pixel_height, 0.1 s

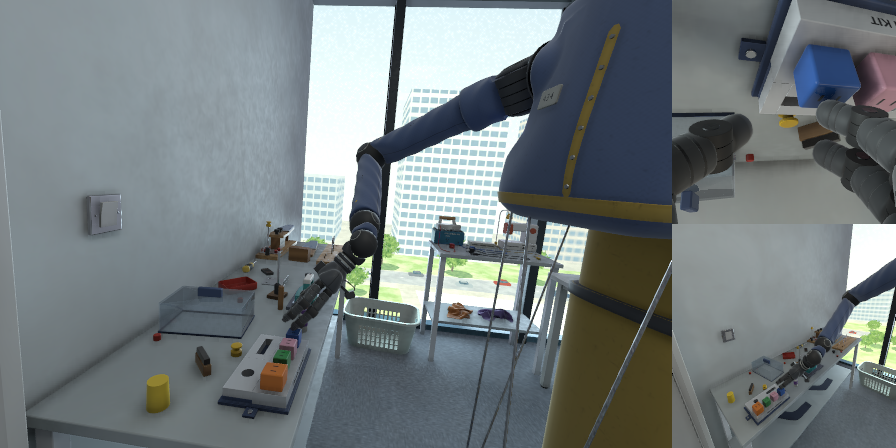R -85 368 789, -65 73 -21, 14 -16 -98, 44, tips 0 -34 177, 15 32 179, -15 33 178. Base. Camera 464, 1 15 99, 100 -7 0

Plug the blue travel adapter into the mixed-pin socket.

R293309109500500500502t500500500i500503502m500500500 B500500500
